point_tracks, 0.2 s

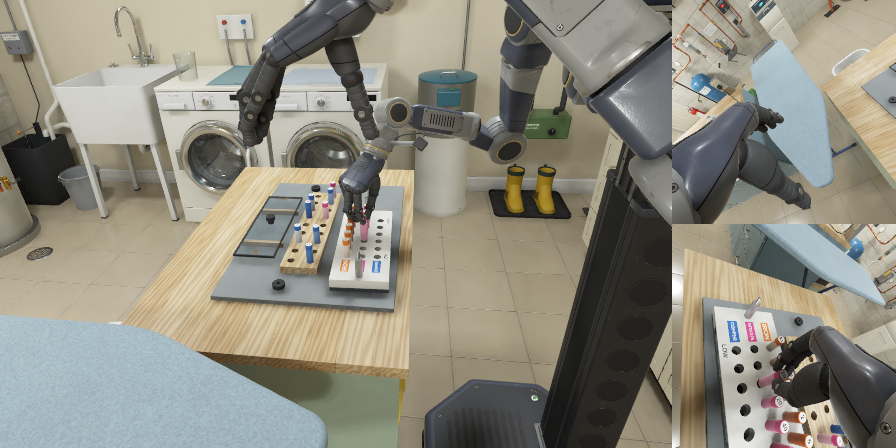R 63 -18 1047, 5 86 50, -72 38 -58, 8, tips 15 36 124, 24 58 125, 6 59 125, -10 42 56, -22 42 51. L -23 -99 480, 5 86 51, 99 3 -15, 96, tips 15 12 123, 21 -106 124, 4 -106 125, -13 -107 122, -28 -104 102. Base. Camera 627, -5 -86 -50
0: (361.8, 166.2, 0.987)
1: (366.9, 212.9, 1.055)
2: (358.4, 217.4, 1.039)
3: (0.015, 0.036, 0.124)
4: (0.024, 0.058, 0.125)
5: (0.006, 0.059, 0.125)
6: (-0.010, 0.042, 0.056)
7: (-0.022, 0.042, 0.051)
10: (302.4, -0.2, 0.419)
11: (368.1, 127.5, 0.471)
12: (258.7, 127.5, 0.489)
13: (0.015, 0.012, 0.123)
14: (0.021, -0.106, 0.124)
15: (0.004, -0.106, 0.125)
16: (-0.013, -0.107, 0.122)
17: (-0.028, -0.104, 0.102)
base: (0.000, 0.000, 0.000)

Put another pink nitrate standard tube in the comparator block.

0: (361.8, 168.4, 0.990)
1: (365.7, 215.4, 1.056)
2: (359.7, 218.7, 1.045)
3: (0.016, 0.046, 0.120)
4: (0.023, 0.052, 0.123)
5: (0.006, 0.054, 0.123)
6: (-0.010, 0.043, 0.056)
10: (302.6, -0.2, 0.419)
11: (368.2, 127.5, 0.471)
12: (258.7, 127.5, 0.488)
